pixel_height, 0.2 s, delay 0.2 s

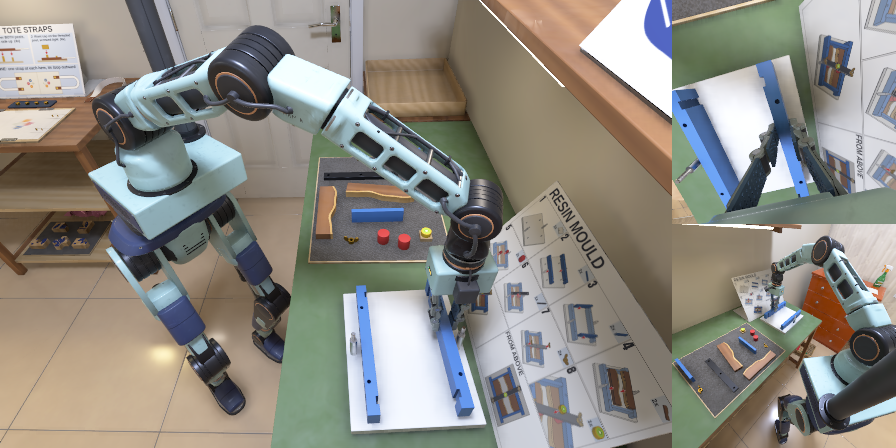R 181 628 375, 0 100 0, 100 0 3, 20. Base. Camera 709, -3 70 72, 100 4 0

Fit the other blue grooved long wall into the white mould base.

R443321071500500500490
